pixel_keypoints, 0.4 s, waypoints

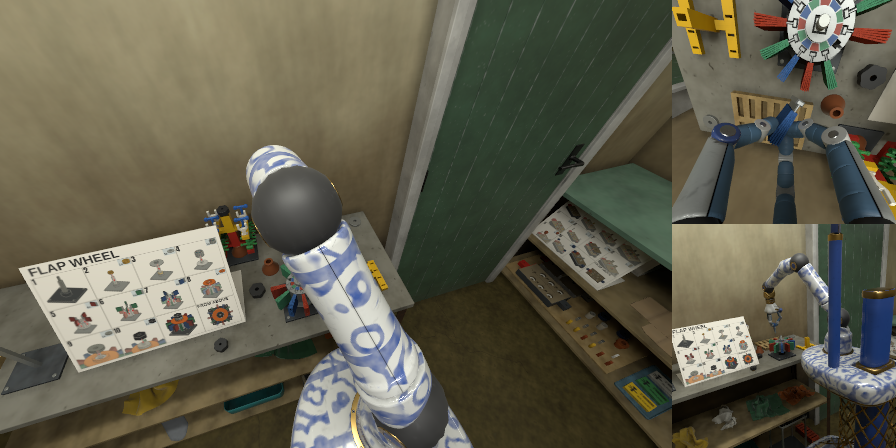R -117 32 767, 11 62 78, -99 -1 14, 7, tips 0 -16 145, 6 7 143, -7 7 143. Base. Camera 748, 0 -70 -72

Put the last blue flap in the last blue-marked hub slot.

R428500428446538438441544424t500516492i488490490m512490490
